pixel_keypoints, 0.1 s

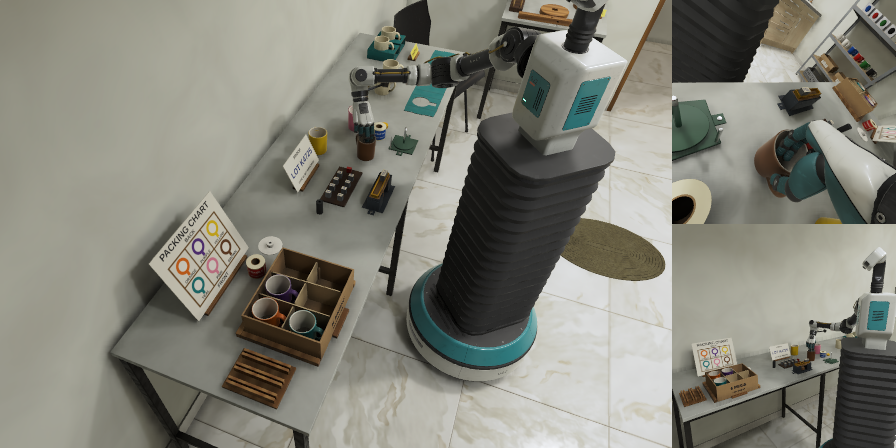R 117 -345 1899, -2 66 75, 21 74 -64, 26, tips 15 26 125, 24 67 126, 7 67 125, -10 40 66, -21 39 60. Base. Camera 1227, 1 -68 -73

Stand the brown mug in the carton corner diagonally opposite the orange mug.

R531329500528365496529370504t502517499i497484495m498484493r500500499l500500500
